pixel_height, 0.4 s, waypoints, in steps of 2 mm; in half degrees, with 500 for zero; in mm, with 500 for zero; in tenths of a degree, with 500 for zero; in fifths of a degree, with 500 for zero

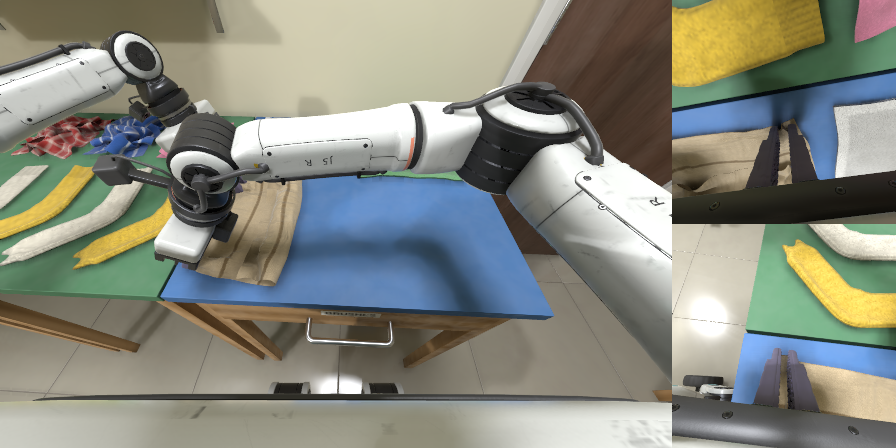R -257 361 207, -50 86 3, 7 1 100, 9. L -229 363 406, 30 95 -1, 8 -1 100, 13. Base. Head 0 52. Camera 1179, 0 78 62, 100 0 0

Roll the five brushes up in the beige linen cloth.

R194257407499500499497 L237186406500500500488 B500500500 E501500
